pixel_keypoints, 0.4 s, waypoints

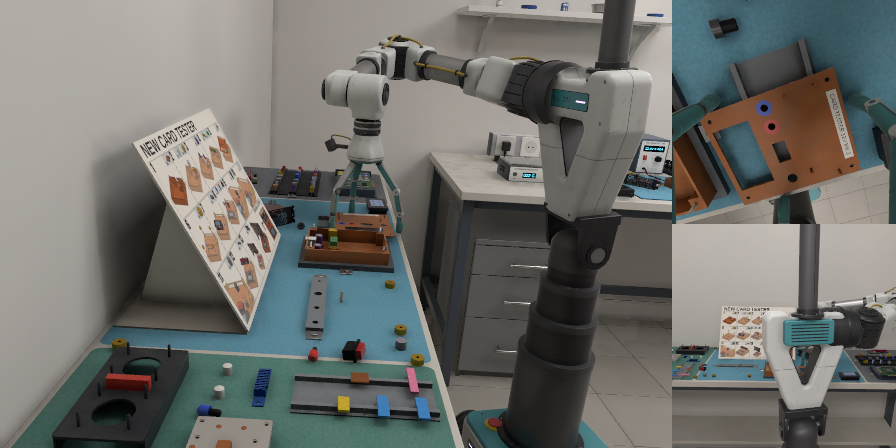R 55 -3 1265, -6 95 31, 75 -16 64, 167, tips 0 -89 199, 77 45 200, -78 45 199. Base. Camera 398, 6 -95 -31

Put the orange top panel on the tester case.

R527420499495506504548488496t500506500i491495500m510495500 B500500500
